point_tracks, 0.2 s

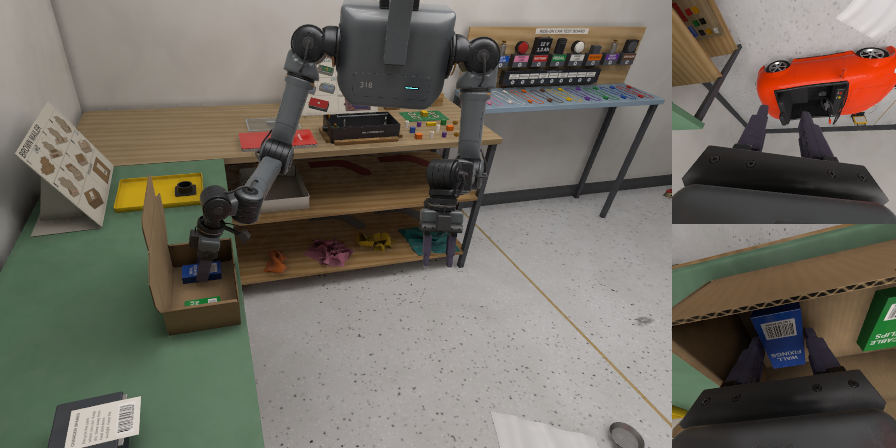R -359 120 1188, -30 83 47, 26 55 -79, 58. L 245 89 1066, -5 99 12, 100 6 -5, 44. Base. Camera 1632, 5 -82 -56
0: (208.7, 231.3, 1.131)
1: (200.9, 258.9, 1.219)
2: (201.5, 277.3, 1.157)
10: (440.6, 210.4, 1.052)
11: (450.1, 260.7, 1.065)
12: (423.3, 259.2, 1.068)
base: (0.000, 0.000, 0.000)

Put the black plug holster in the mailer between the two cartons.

0: (207.4, 220.4, 1.116)
1: (198.8, 250.2, 1.201)
2: (199.2, 267.6, 1.138)
10: (440.4, 210.3, 1.052)
11: (450.0, 260.7, 1.065)
12: (423.2, 259.1, 1.068)
